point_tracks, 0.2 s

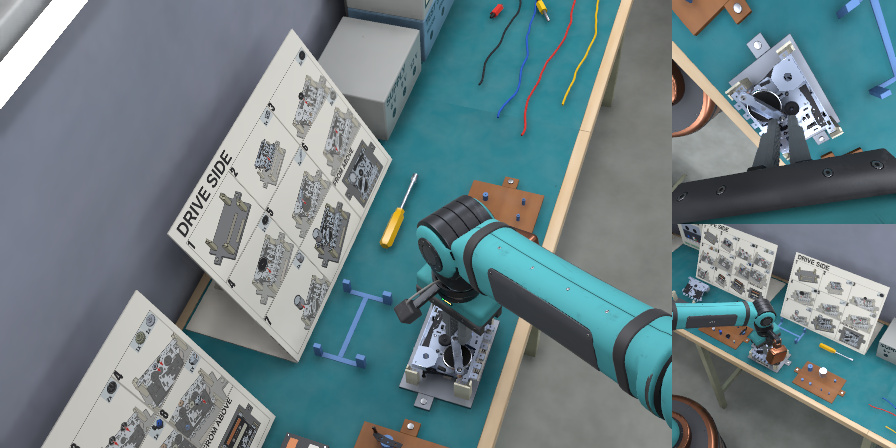R 174 153 1345, 10 61 79, -73 -49 48, 12. Camera 2014, -10 -61 -79
0: (457.5, 282.9, 1.251)
1: (466.3, 336.3, 1.338)
2: (448.8, 324.1, 1.353)

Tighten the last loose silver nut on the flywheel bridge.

0: (455.4, 281.8, 1.252)
1: (466.1, 333.0, 1.340)
2: (445.5, 325.5, 1.351)
